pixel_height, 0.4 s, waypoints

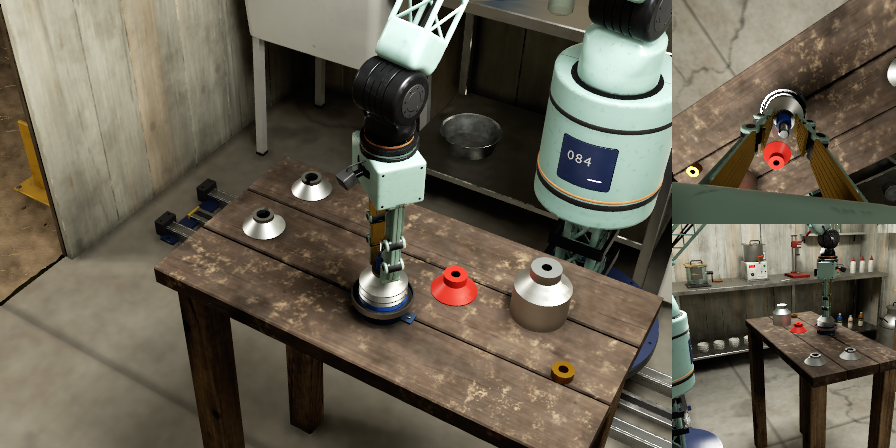R 78 1012 1123, 0 100 1, -32 -1 95, 41. Camera 1124, 0 64 77, 100 0 0

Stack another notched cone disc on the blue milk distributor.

R383262108500500500491
